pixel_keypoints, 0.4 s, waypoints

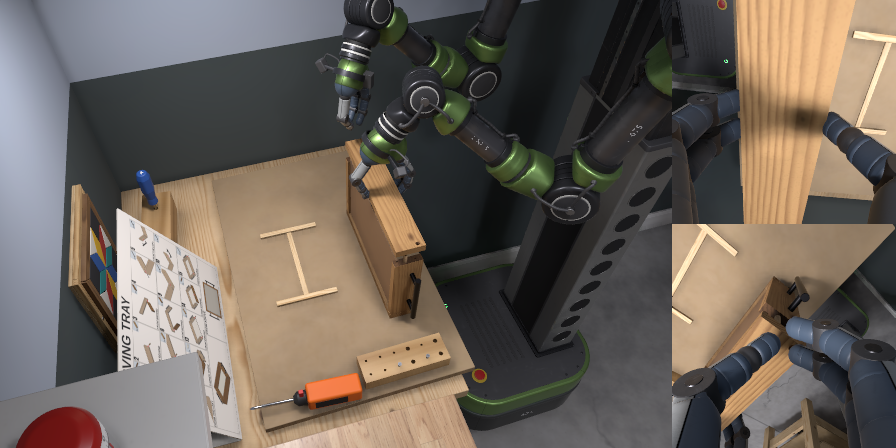R 35 -224 1217, 3 64 77, 48 -69 55, 5, tips 0 -11 146, 12 10 147, -12 10 147. L 94 -72 1150, 4 64 77, -96 24 -15, 53, tips 0 35 144, 12 -35 146, -12 -35 146. Base. Camera 1951, -3 -64 -77

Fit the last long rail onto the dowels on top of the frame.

R515274500512350498519338501t500500500i500500500m500500500 L546383502532452503558443501t500462485i500534489m500534489 B500500500
